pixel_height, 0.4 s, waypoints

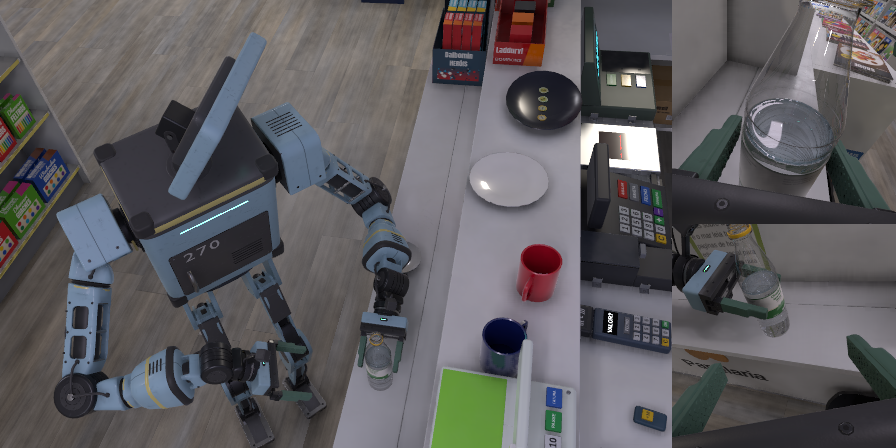R -211 1310 707, 84 53 13, 14 1 -99, 110. L -39 1376 753, -22 30 -93, -97 1 23, 75. Camera 1469, -8 75 66, 99 10 0

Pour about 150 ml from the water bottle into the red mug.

R302371159 L377364093500500500490
